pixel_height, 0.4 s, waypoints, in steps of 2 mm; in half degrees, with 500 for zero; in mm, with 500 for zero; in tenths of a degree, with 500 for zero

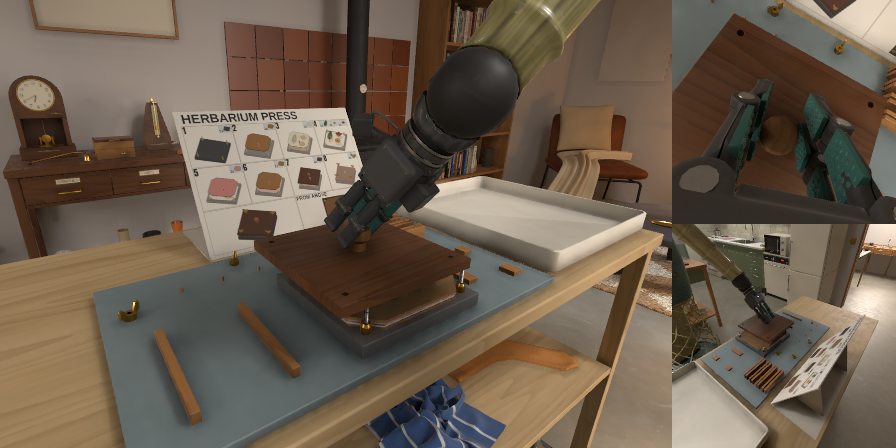R 26 183 509, -48 76 43, 67 -1 74, 33. Base. Camera 1140, 0 34 94, 100 -1 0

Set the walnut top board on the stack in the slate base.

R371221476500500500468 B500500500
